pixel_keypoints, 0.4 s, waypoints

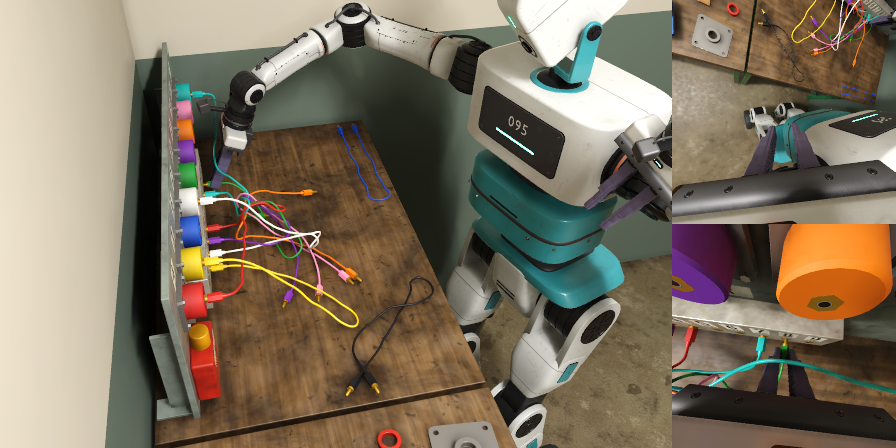R -293 -106 1479, -38 75 54, -20 -64 74, 14. L 423 -20 963, -23 47 85, -48 -82 32, 28. Base. Camera 953, 0 -76 -65

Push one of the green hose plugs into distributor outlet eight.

R391374499377438502376431495 L813419500753460501773500499 B500500500
